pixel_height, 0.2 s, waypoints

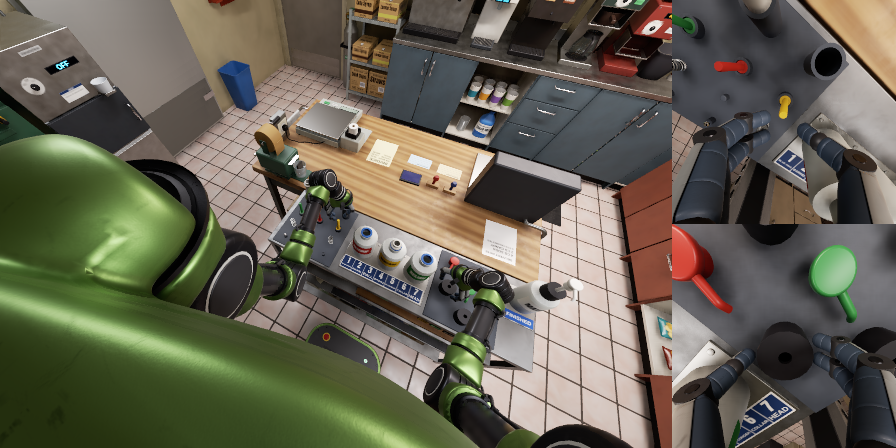R 451 901 238, 0 100 -1, 42 -1 -91, 63, tips 0 -41 145, 12 39 147, -12 39 146. L 14 807 516, -5 100 -1, 99 5 10, 29, tips 0 23 145, 12 -23 147, -12 -22 146. Base. Camera 933, 0 86 51, 100 0 0

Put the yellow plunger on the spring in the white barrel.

R448285032500500500501t500500500i500501500m500500500 L338216112500500500491t500495500i500505500m500504500 B500500500
